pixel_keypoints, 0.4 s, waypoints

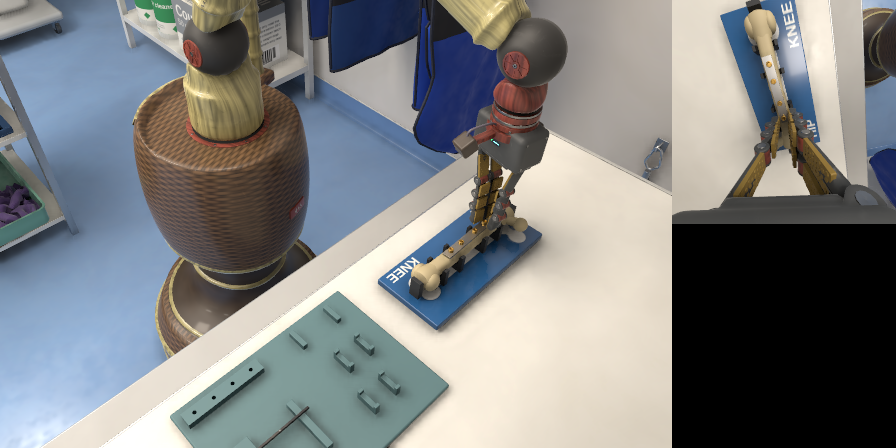R 240 -16 928, 0 70 71, -52 -61 60, 13. Base. Camera 730, 0 -70 -72

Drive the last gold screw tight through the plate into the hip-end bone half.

R664392501660486508638478495 B500500500
